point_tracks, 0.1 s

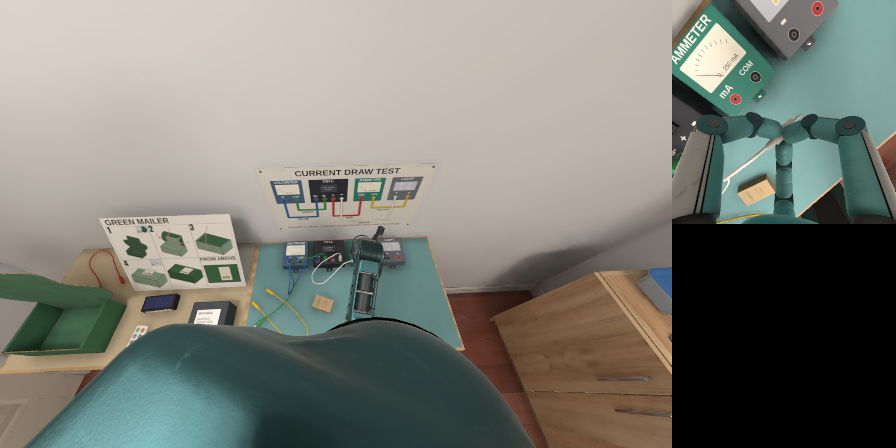R 118 149 810, 23 54 81, 31 74 -59, 7, tips 0 -12 137, 6 4 133, -13 8 136. Base. Head 31 54. Camera 847, 0 -58 -81
0: (363.1, 249.3, 0.714)
1: (366.1, 261.1, 0.818)
2: (369.0, 267.4, 0.802)
3: (0.000, -0.012, 0.137)
4: (0.006, 0.004, 0.133)
5: (-0.013, 0.008, 0.136)
base: (0.000, 0.000, 0.000)
head: (0.549, 0.949)

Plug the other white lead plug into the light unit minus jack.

0: (381.4, 243.5, 0.718)
1: (374.1, 254.4, 0.827)
2: (375.7, 259.4, 0.817)
3: (0.000, -0.004, 0.131)
4: (0.006, 0.005, 0.135)
5: (-0.004, -0.001, 0.127)
head: (0.548, 0.949)
